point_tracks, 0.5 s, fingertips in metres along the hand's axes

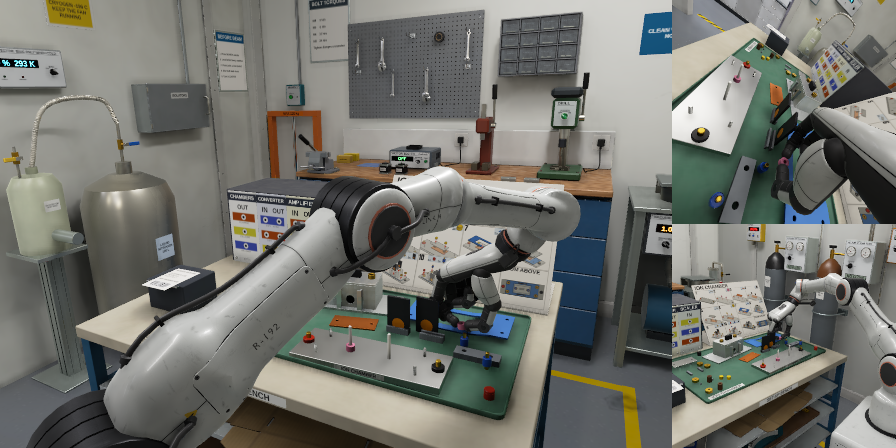R 255 211 942, 3 96 27, -74 -16 66, 2, tips 25 49 154, 25 82 157, 9 63 90, -14 59 81, -31 59 73. Base. Camera 491, -3 -96 -27
0: (464.0, 272.0, 0.910)
1: (466.3, 329.2, 0.935)
2: (456.3, 325.8, 0.950)
3 thumb: (0.025, 0.049, 0.154)
4 index: (0.025, 0.082, 0.157)
5 middle: (0.009, 0.063, 0.090)
6 ring: (-0.014, 0.059, 0.081)
7 little: (-0.031, 0.059, 0.073)
base: (0.000, 0.000, 0.000)

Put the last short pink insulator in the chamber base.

0: (451.1, 236.9, 0.873)
1: (453.1, 297.7, 0.897)
2: (444.5, 294.6, 0.912)
3 thumb: (0.025, 0.053, 0.153)
4 index: (0.026, 0.079, 0.155)
5 middle: (0.009, 0.064, 0.090)
6 ring: (-0.014, 0.062, 0.079)
7 little: (-0.030, 0.059, 0.072)
